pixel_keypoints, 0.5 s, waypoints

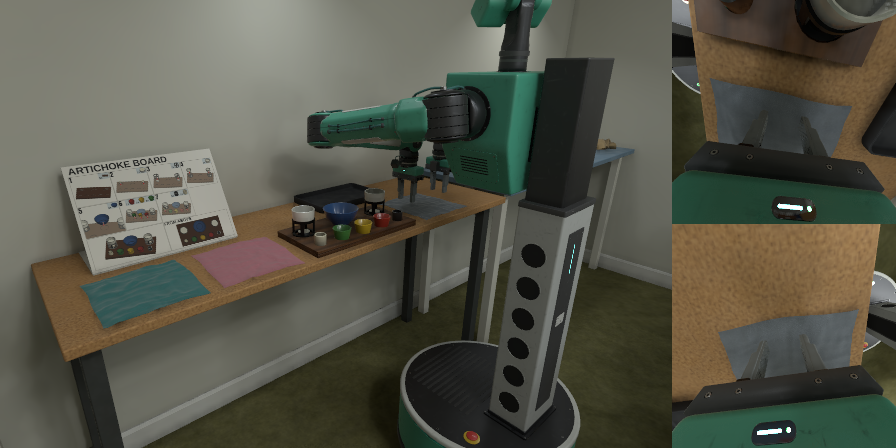R 409 -143 1718, 1 94 35, 63 27 -73, 46. L 263 -99 1606, 1 94 35, -64 -26 72, 46. Base. Camera 523, -1 -94 -35

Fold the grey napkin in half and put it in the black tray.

R603416508594457507607463508 L571428509562471509576478509 B500500500
